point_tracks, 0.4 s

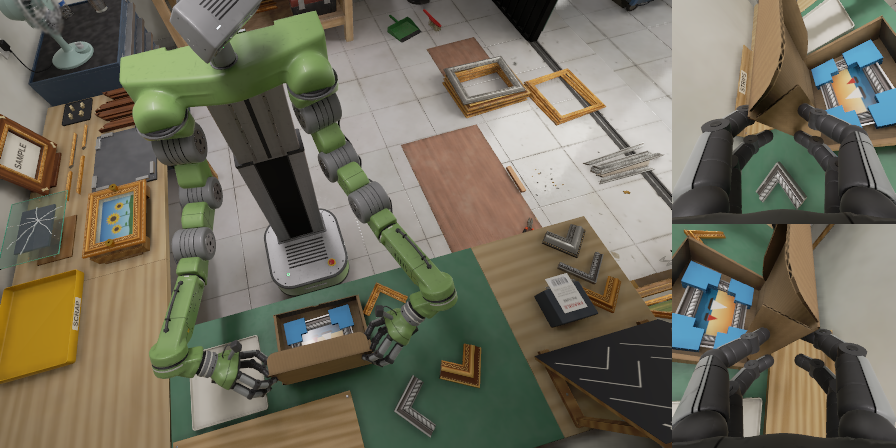R -177 404 869, 85 36 38, 20 45 -87, 30, tips 18 -23 147, 18 23 147, -18 20 147, -18 -21 147. L 91 340 876, -62 71 33, -8 -48 88, 29, tips 18 23 147, 18 -23 147, -18 -21 147, -18 20 147. Base. Camera 1162, -8 -45 -89
0: (223.8, 366.7, 0.822)
1: (267.9, 367.7, 0.890)
2: (268.4, 383.7, 0.847)
3: (0.018, -0.023, 0.147)
4: (0.018, 0.023, 0.147)
5: (-0.018, 0.020, 0.147)
6: (-0.018, -0.021, 0.147)
10: (399.9, 322.9, 0.836)
11: (367.6, 342.9, 0.898)
12: (370.7, 357.9, 0.855)
13: (0.018, 0.023, 0.147)
14: (0.018, -0.023, 0.147)
15: (-0.018, -0.021, 0.147)
16: (-0.018, 0.020, 0.147)
base: (0.000, 0.000, 0.000)

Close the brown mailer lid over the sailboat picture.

0: (231.9, 337.5, 0.900)
1: (274.0, 346.7, 0.933)
2: (273.1, 352.3, 0.913)
3: (0.019, -0.012, 0.143)
4: (0.018, 0.007, 0.141)
5: (-0.018, 0.005, 0.141)
6: (-0.018, -0.006, 0.141)
10: (387.3, 299.4, 0.913)
11: (356.1, 324.7, 0.945)
12: (359.0, 332.3, 0.914)
13: (0.019, 0.015, 0.145)
14: (0.018, -0.011, 0.143)
15: (-0.018, -0.011, 0.144)
16: (-0.018, 0.012, 0.144)
